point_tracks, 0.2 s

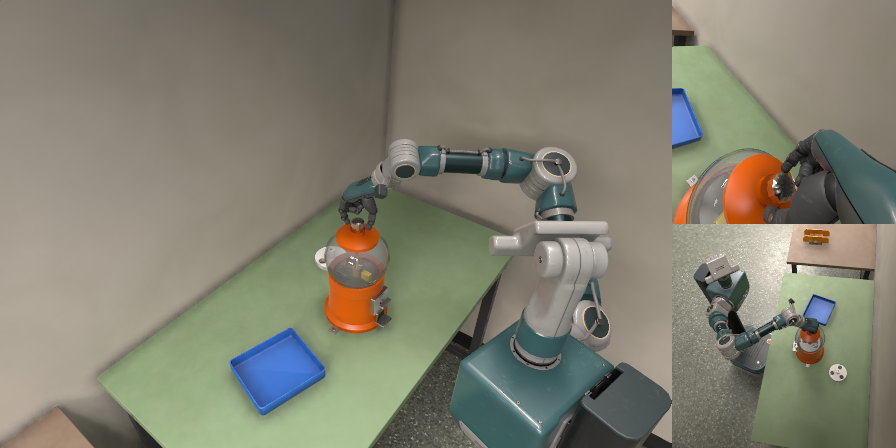R 55 -4 1207, 3 79 61, -92 -22 33, 26, tips 15 18 125, 15 75 125, 6 43 74, -10 40 66, -22 39 59. Base. Camera 1910, -1 -79 -61
0: (356.8, 181.4, 1.133)
1: (365.4, 223.4, 1.199)
2: (348.3, 219.4, 1.214)
3: (0.015, 0.018, 0.125)
4: (0.015, 0.075, 0.125)
5: (0.006, 0.043, 0.074)
6: (-0.010, 0.040, 0.066)
7: (-0.022, 0.039, 0.059)
base: (0.000, 0.000, 0.000)

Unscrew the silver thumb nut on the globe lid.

0: (357.5, 181.2, 1.133)
1: (363.4, 225.4, 1.193)
2: (351.1, 216.9, 1.221)
6: (-0.010, 0.040, 0.065)
7: (-0.021, 0.039, 0.059)
